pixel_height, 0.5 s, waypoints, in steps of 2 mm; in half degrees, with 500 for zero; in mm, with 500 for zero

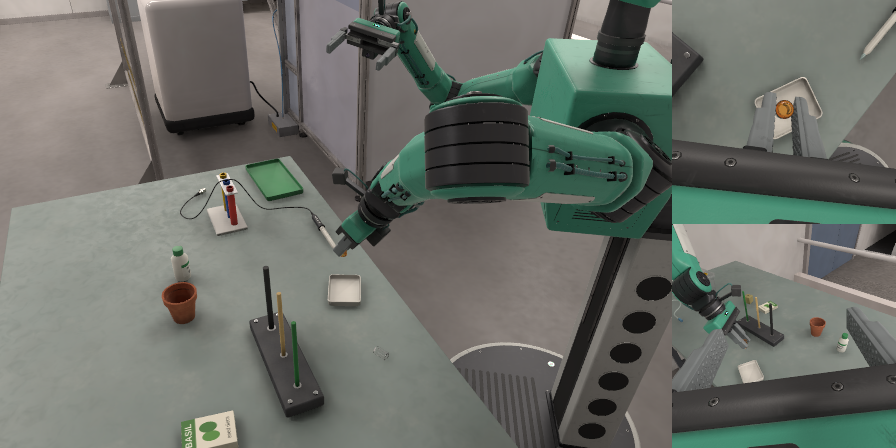R 42 343 1168, -46 17 -87, -89 -18 43, 110. L 14 630 853, -43 85 31, 59 1 80, 15. Camera 1569, 0 56 83, 100 0 0

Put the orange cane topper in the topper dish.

R354054613500500500500 L349266435500520499485
